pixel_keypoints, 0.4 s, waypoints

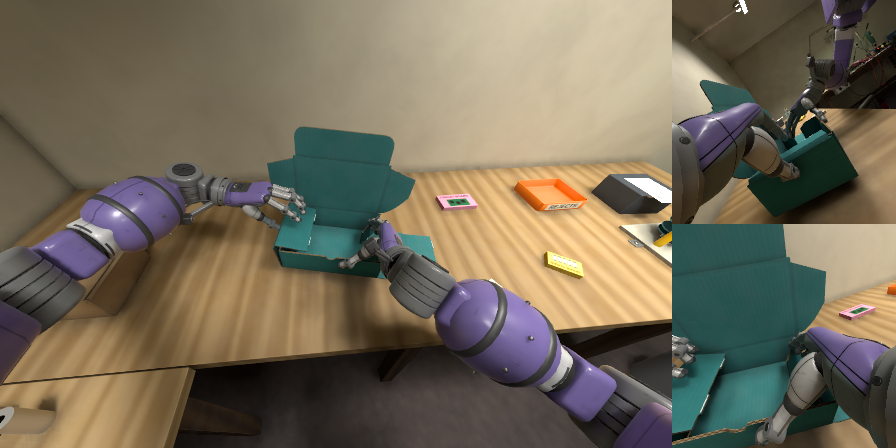R 50 45 524, -60 19 78, 52 -64 56, 96, tips 18 -22 117, 21 118 117, 4 116 120, -12 116 116. L -120 -5 529, 61 58 54, -79 39 47, 53, tips 16 -21 127, 20 -83 129, 4 -95 127, -13 -99 122. Base. Head 0 46. Camera 474, 0 -69 -72

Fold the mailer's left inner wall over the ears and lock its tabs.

R561517504507555501530505503t501500500i497492503m500499500r500500500 L407446502436507510463484492t499515498i500490497m500498499r500505500 B500500500 E500500
